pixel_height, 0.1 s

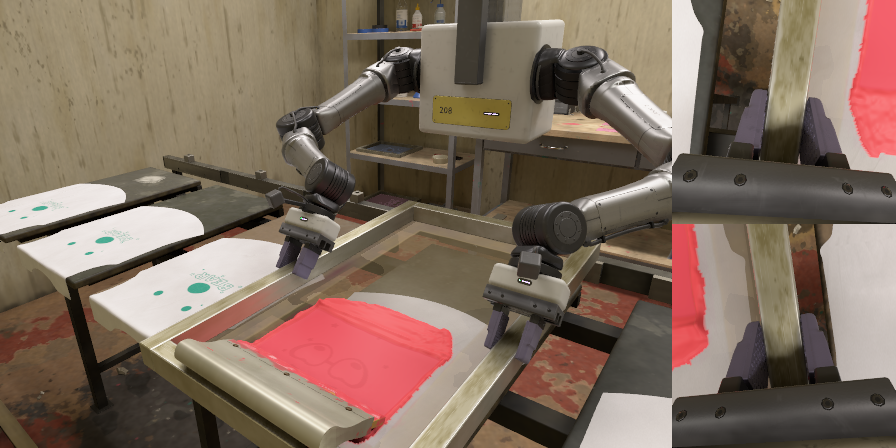R -92 406 800, -41 77 -49, -77 0 64, 31. L 216 406 546, -41 77 -49, -77 0 64, 31. Camera 500, -1 37 93, 100 4 0

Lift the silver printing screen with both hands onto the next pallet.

R292264099500500500469 L507344098500500500469
